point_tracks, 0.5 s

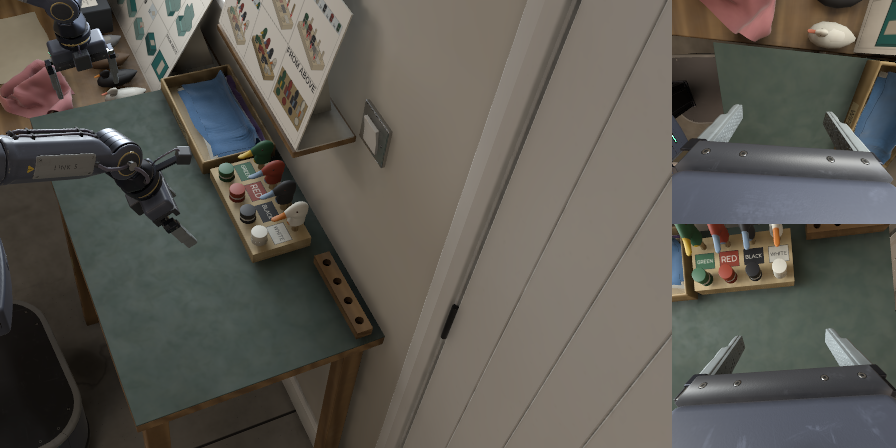R -291 -13 1529, 30 45 84, 43 72 -54, 110. L -537 -301 1784, -3 61 79, 90 -32 29, 110. Base. Camera 1362, 11 -64 -76
0: (145.5, 184.3, 1.428)
1: (166.7, 191.2, 1.564)
2: (189.4, 241.8, 1.493)
10: (74.3, 39.9, 1.689)
11: (115.8, 75.4, 1.803)
12: (56.4, 92.0, 1.766)
base: (0.000, 0.000, 0.000)

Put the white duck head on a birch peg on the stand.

0: (138.2, 184.8, 1.421)
1: (158.5, 192.7, 1.557)
2: (180.9, 243.6, 1.487)
10: (74.3, 39.9, 1.690)
11: (115.8, 75.3, 1.803)
12: (56.4, 92.0, 1.766)
